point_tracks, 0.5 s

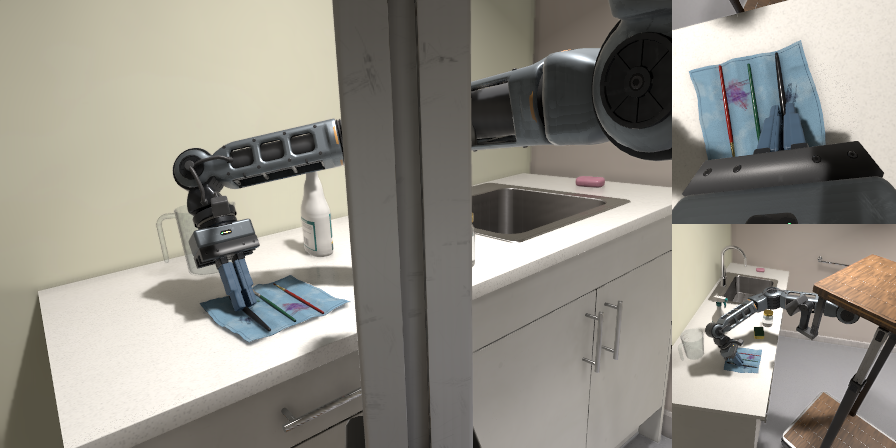R -145 120 744, 36 91 -19, -82 22 -52, 8. Camera 1130, -8 -96 -26
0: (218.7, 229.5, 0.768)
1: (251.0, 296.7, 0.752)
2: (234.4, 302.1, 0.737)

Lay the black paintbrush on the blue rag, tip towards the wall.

0: (218.9, 231.8, 0.769)
1: (248.9, 299.7, 0.751)
2: (236.9, 303.6, 0.740)
